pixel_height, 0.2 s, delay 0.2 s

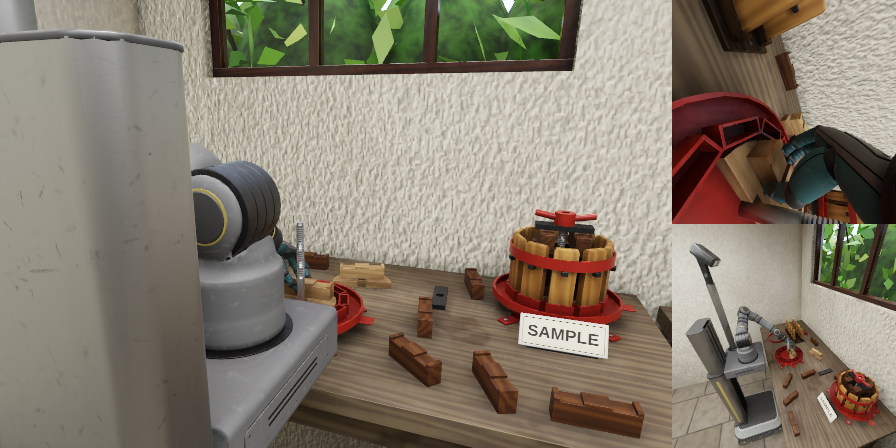R -75 374 903, 44 88 -16, 37 -1 93, 22, tips 12 21 104, 21 55 105, 6 56 106. Base. Camera 444, 0 26 97, 100 0 0

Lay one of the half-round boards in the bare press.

R299284070500500500487t500499500i500501500m500501500 B500500500
